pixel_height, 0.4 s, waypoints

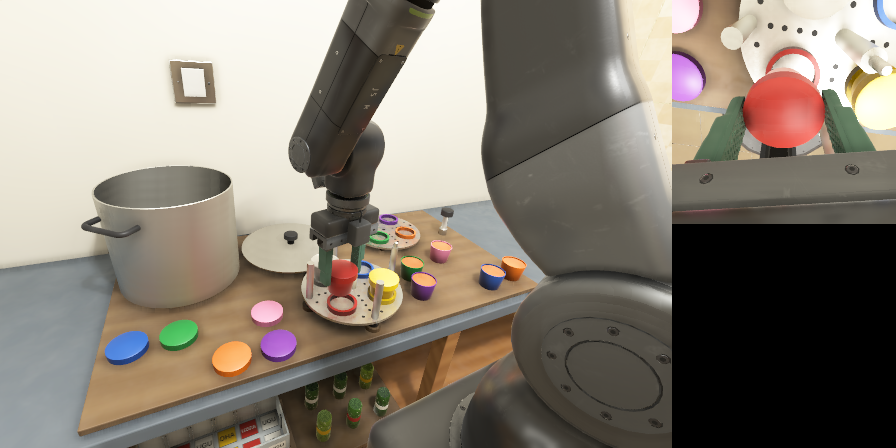R 31 331 469, 0 100 0, 79 0 62, 58. Base. Camera 451, 3 45 89, 100 -7 0

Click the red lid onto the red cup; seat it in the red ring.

R343278101500502500487 B500500500
